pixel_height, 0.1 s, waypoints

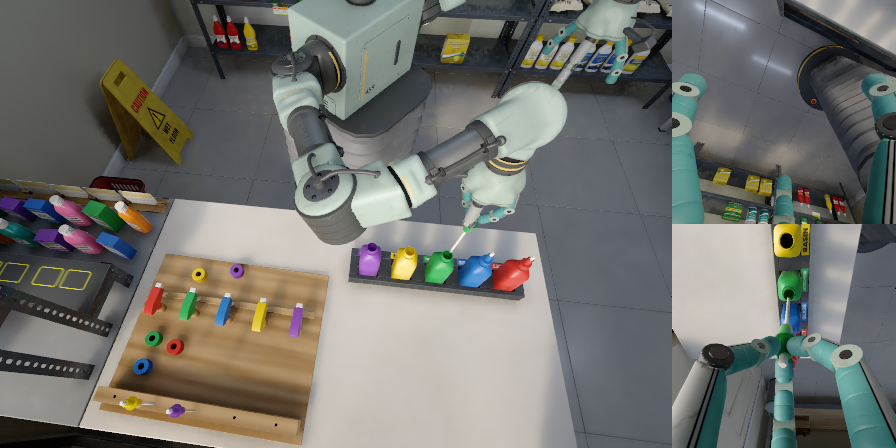R 257 544 313, 5 100 -7, 65 2 76, 9, tips 0 -12 145, 10 6 145, -12 7 145. L 494 463 622, 0 100 0, -69 0 -72, 142, tips 0 82 147, 71 -41 147, -71 -41 147. Base. Camera 879, -1 88 48, 100 1 0

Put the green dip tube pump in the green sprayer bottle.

R466227293500500500491t500505497i492495495m509495495 L570071416500500500500
